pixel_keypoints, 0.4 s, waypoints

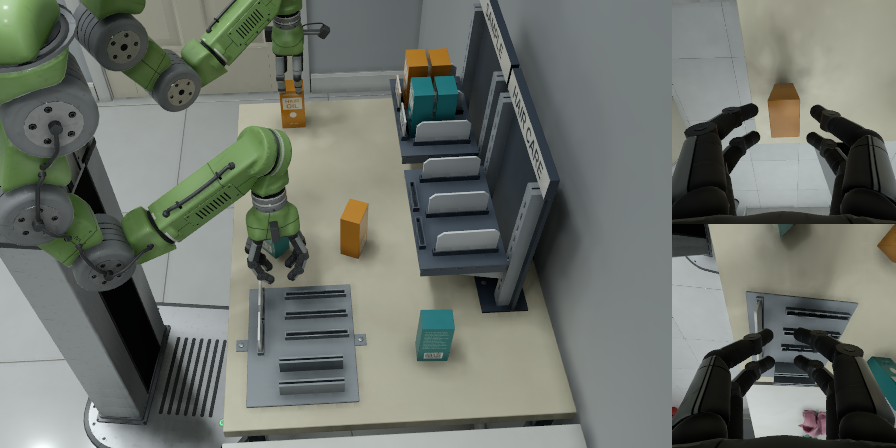R -104 83 1287, 6 80 60, 98 -15 11, 22, tips 18 -19 147, 18 19 147, -18 19 147, -18 -19 146. L -102 -333 1591, 1 63 77, 0 77 -63, 57, tips 18 37 147, 18 -37 146, -18 -37 146, -18 36 147. Base. Camera 1158, -1 -63 -78

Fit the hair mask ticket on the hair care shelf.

R417514515413590515432589513t500500499i500500500m500500500r500499500 L451215500454299498455264501t500500500i500501501m500500500r500500500 B500500500
